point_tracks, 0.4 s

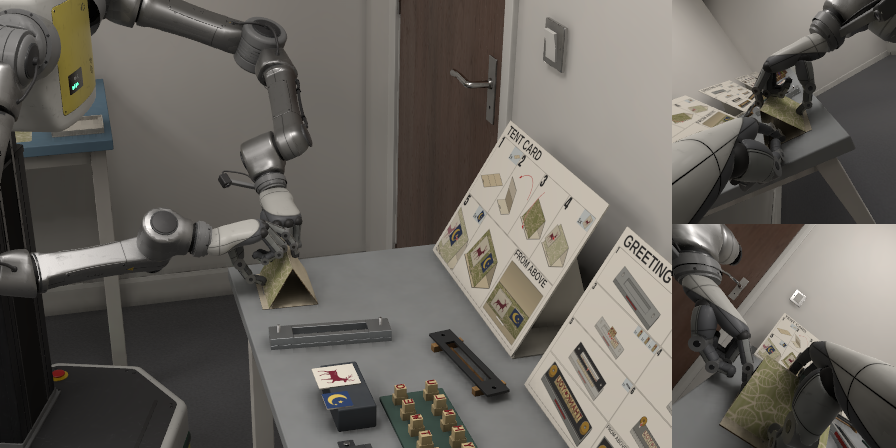R -109 79 2053, 61 67 43, 77 -62 -13, 41, tips 13 11 130, 16 91 132, 7 47 80, -11 43 71. L -112 77 2180, 5 98 19, -41 -15 90, 0, tips 27 -85 102, 31 -118 131, 5 -44 71, -11 -41 63. Base. Camera 969, -1 -91 -42
0: (235.2, 222.3, 2.002)
1: (264.4, 275.2, 2.057)
2: (289.4, 255.0, 2.049)
3: (0.013, 0.011, 0.130)
4: (0.016, 0.091, 0.132)
5: (0.007, 0.047, 0.080)
6: (-0.011, 0.043, 0.071)
10: (274.9, 202.3, 2.157)
11: (276.7, 260.9, 2.189)
12: (280.4, 262.7, 2.171)
13: (0.027, -0.085, 0.102)
14: (0.031, -0.118, 0.131)
15: (0.005, -0.044, 0.071)
16: (-0.011, -0.041, 0.063)
base: (0.000, 0.000, 0.000)

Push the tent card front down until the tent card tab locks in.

0: (235.8, 225.2, 2.005)
1: (265.0, 277.9, 2.060)
2: (290.1, 257.6, 2.052)
3: (0.012, 0.011, 0.131)
4: (0.016, 0.090, 0.132)
10: (275.1, 205.6, 2.158)
11: (276.6, 263.5, 2.193)
12: (280.2, 265.7, 2.175)
14: (0.029, -0.107, 0.135)
15: (0.006, -0.043, 0.070)
